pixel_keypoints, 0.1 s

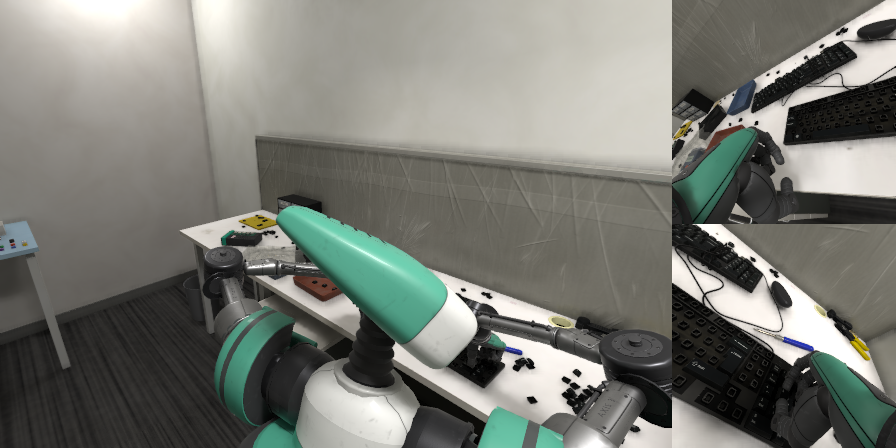R 388 383 953, -2 95 31, 78 -18 60, 4, tips 18 33 107, 19 59 108, 7 45 64, -11 42 58, -22 42 52. L 95 284 1071, 1 95 33, -31 31 -90, 10, tips 18 -29 106, 18 -64 108, 6 -43 74, -10 -40 66, -21 -39 60. Base. Camera 702, -1 -94 -33

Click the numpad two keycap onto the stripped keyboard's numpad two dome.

R646655504637712507641709502t500504498i500496498m500500500r500500500l500500500 L530584500528641496531631504t500501499i500501500m500500499r500500500l500500500 B500500500
